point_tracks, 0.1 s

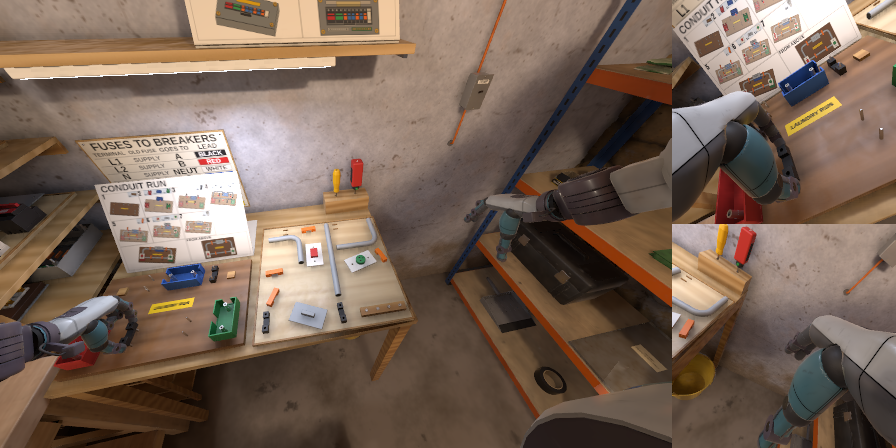R 416 30 624, 0 71 71, -14 -70 70, 119, tips 21 -14 152, 30 130 154, 6 130 155. L -543 277 579, 1 71 70, 21 69 -70, 33, tips 21 -20 153, 22 -90 155, 9 -56 79. Base. Head -8 45. Camera 1526, 0 -71 -71
0: (508.1, 200.3, 0.539)
1: (501.0, 253.8, 0.575)
2: (470.6, 216.9, 0.672)
3: (0.021, -0.014, 0.152)
4: (0.030, 0.130, 0.154)
5: (0.006, 0.130, 0.155)
10: (88.4, 310.0, 0.494)
11: (119.9, 341.2, 0.560)
12: (129.1, 320.2, 0.597)
13: (0.021, -0.020, 0.153)
14: (0.022, -0.090, 0.155)
15: (0.009, -0.056, 0.079)
base: (0.000, 0.000, 0.000)
head: (-0.136, 0.784)

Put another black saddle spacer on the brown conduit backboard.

0: (508.1, 200.3, 0.539)
1: (500.9, 253.8, 0.575)
2: (470.6, 216.9, 0.672)
10: (90.5, 311.2, 0.498)
11: (122.8, 338.8, 0.570)
12: (129.2, 324.0, 0.596)
13: (0.023, -0.040, 0.150)
14: (0.024, -0.073, 0.151)
